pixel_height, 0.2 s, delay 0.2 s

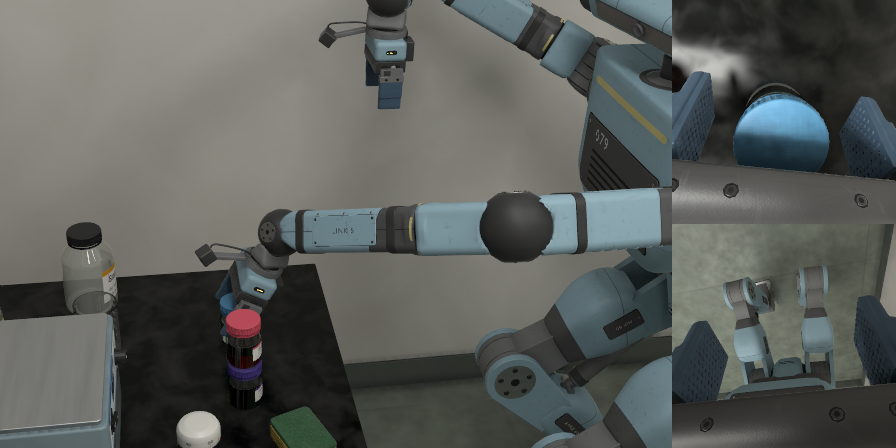R 102 644 1555, 0 100 0, -17 0 99, 94. L -147 941 1288, -49 87 -9, -18 0 98, 94. Camera 995, 2 51 86, 100 -3 0

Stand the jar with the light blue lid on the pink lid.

R382089352 L228316047500500500460
